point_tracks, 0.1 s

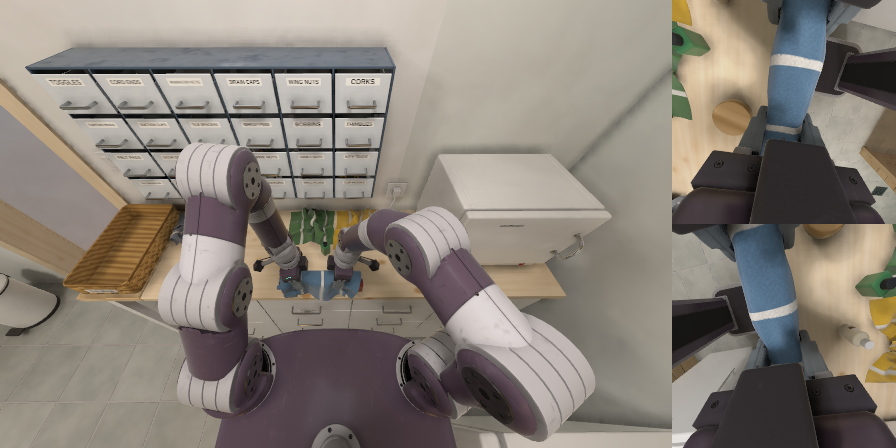R 4 178 744, -17 62 77, 0 -78 63, 43. L -117 180 740, 15 62 77, 1 78 -63, 45. Base. Head 0 52. Camera 826, 0 -62 -78
0: (343.5, 258.8, 0.652)
1: (336.2, 285.8, 0.724)
2: (336.2, 268.0, 0.764)
10: (288.3, 259.4, 0.647)
11: (298.7, 286.9, 0.719)
12: (300.4, 268.5, 0.760)
base: (0.000, 0.000, 0.000)
head: (-0.001, 0.899)

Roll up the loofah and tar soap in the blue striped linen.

0: (349.8, 258.1, 0.647)
1: (341.8, 284.9, 0.720)
2: (341.6, 267.9, 0.758)
10: (294.3, 258.3, 0.643)
11: (304.1, 285.8, 0.715)
12: (305.6, 268.0, 0.755)
head: (0.002, 0.899)
